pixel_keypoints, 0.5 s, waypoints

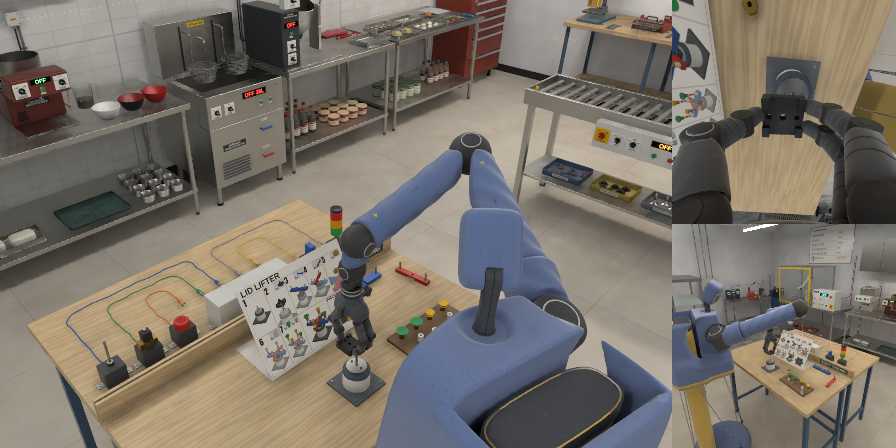R 42 342 1705, -1 85 53, 72 37 -59, 51, tips 0 -38 176, 15 35 178, -15 35 178. Base. Camera 1372, -1 -85 -53

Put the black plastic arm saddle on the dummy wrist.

R519629506513669502526683506t500515497i500488498m500488498 B500500500
